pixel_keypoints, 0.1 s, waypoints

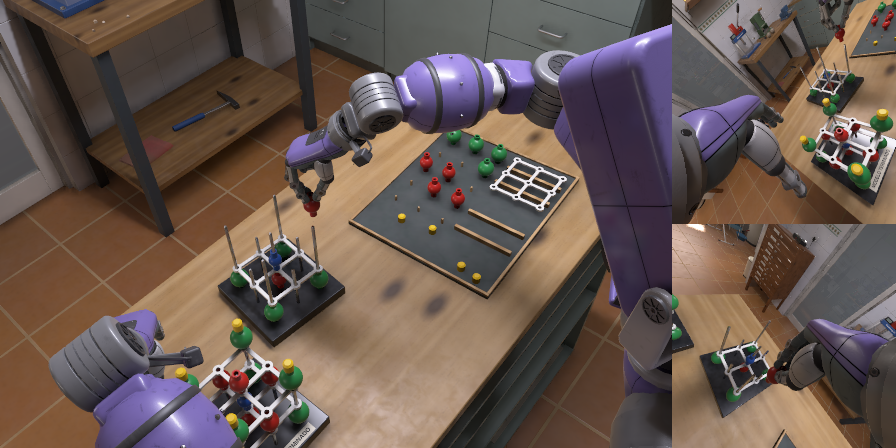R -43 -52 1060, 2 68 74, -97 -17 17, 2, tips 15 37 124, 24 54 125, 6 56 125, -10 43 56. L -231 191 803, 6 68 73, 30 68 -67, 96, tips 15 12 123, 21 -106 124, 4 -106 125, -13 -107 122. Base. Camera 978, -6 -68 -73

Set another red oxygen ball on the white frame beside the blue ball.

R454377484463459486454456486t502508498i498495498m499496499r500499501 L296638499 B500500500
